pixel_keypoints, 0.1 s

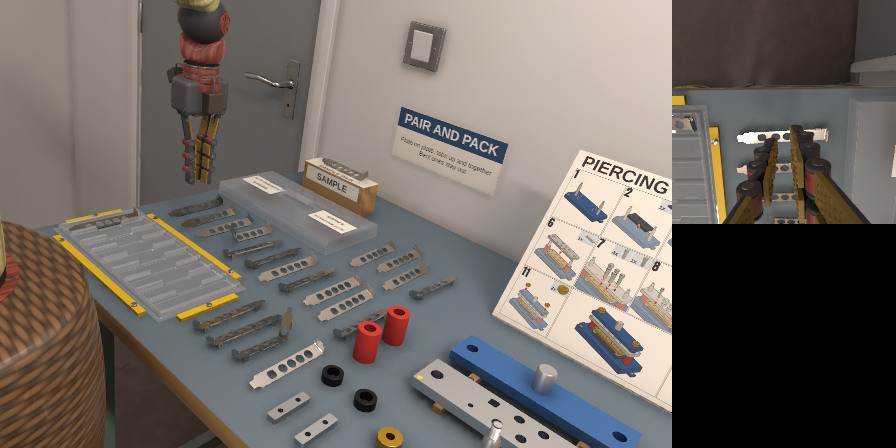R -264 -98 1084, -15 89 42, 65 -24 72, 13. Base. Camera 485, 16 -89 -42

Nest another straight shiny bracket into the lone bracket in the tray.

R383327527373420526386416525
